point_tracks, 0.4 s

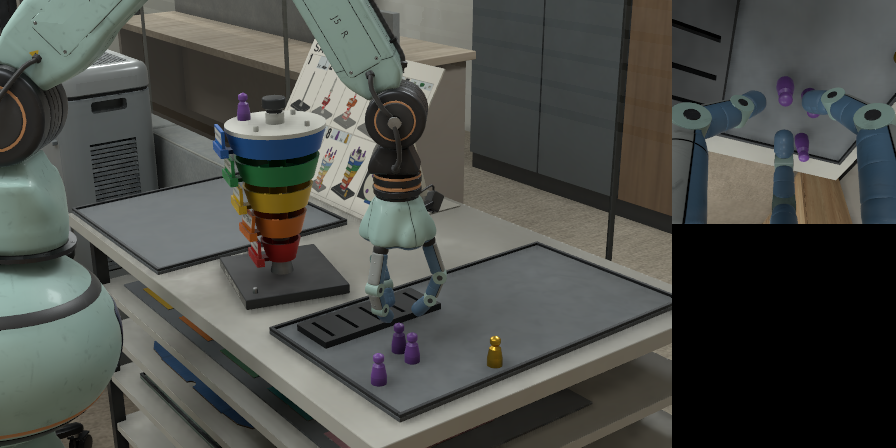R 80 104 1267, 2 94 34, 41 30 -86, 34, tips 0 -25 147, 22 13 147, -22 12 147. Base. Camera 1389, -3 -94 -34
0: (396.5, 215.6, 1.226)
1: (387.2, 295.8, 1.290)
2: (406.8, 311.3, 1.243)
3: (0.000, -0.025, 0.147)
4: (0.022, 0.013, 0.147)
5: (-0.022, 0.012, 0.147)
base: (0.000, 0.000, 0.000)

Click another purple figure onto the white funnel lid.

0: (397.0, 246.5, 1.240)
1: (388.2, 324.0, 1.305)
2: (407.7, 340.6, 1.258)
4: (0.022, 0.012, 0.147)
5: (-0.022, 0.013, 0.147)
